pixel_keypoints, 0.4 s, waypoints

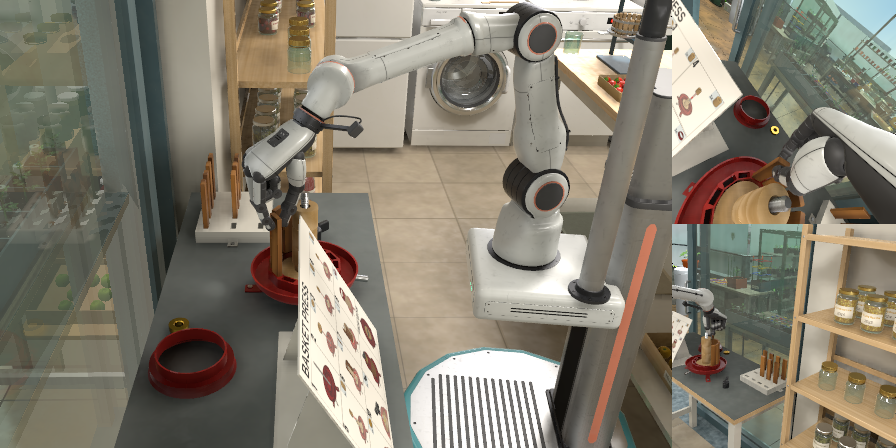R -118 -9 1394, -3 87 49, -87 22 -44, 0, tips 22 54 176, 23 81 178, 9 64 89, -14 61 79, -31 59 72. Base. Camera 870, 2 -87 -49

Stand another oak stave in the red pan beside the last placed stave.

R433419500445496503436501504t501507498i501492497m500500500r500500500l501500500
